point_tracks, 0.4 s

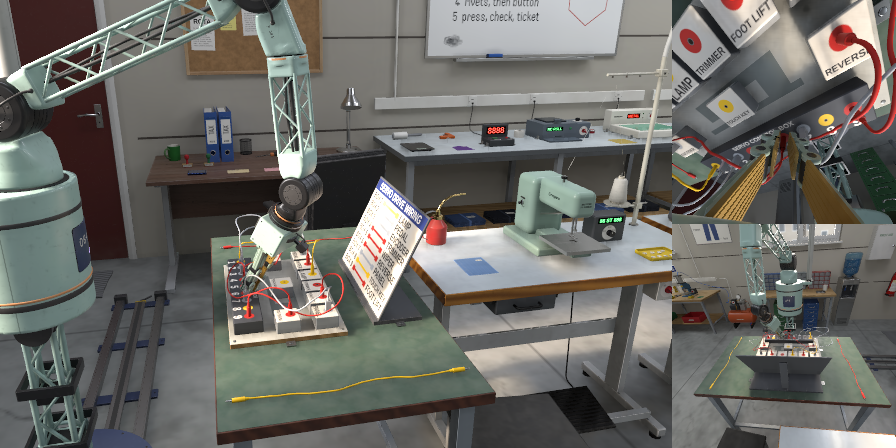R -235 166 1546, -44 74 51, -47 29 -83, 16. Base. Camera 1556, 0 -94 -34
0: (266.4, 252.3, 1.485)
1: (253.8, 280.7, 1.561)
2: (246.0, 285.7, 1.531)
base: (0.000, 0.000, 0.000)

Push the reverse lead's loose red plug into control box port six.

0: (267.2, 251.1, 1.483)
1: (254.8, 279.3, 1.561)
2: (246.2, 284.9, 1.527)
